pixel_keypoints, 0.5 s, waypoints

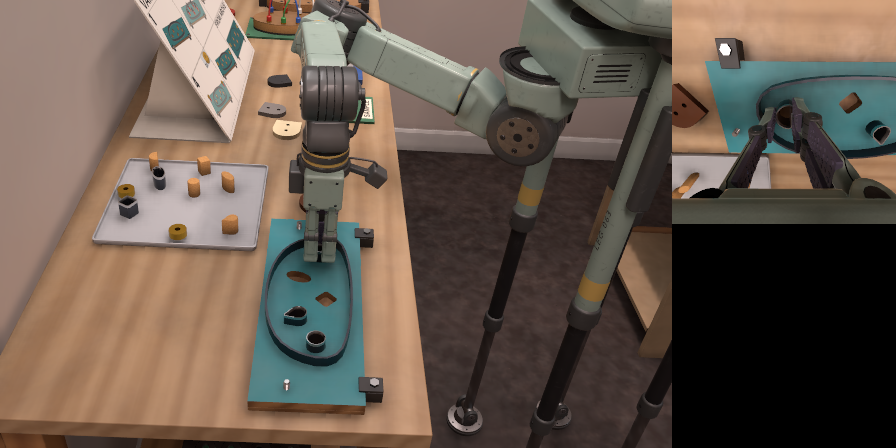R -24 30 1022, -6 78 62, 0 62 -79, 20. Base. Camera 687, 6 -79 -60

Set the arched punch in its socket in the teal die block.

R487433504483523500483544506 B500500500
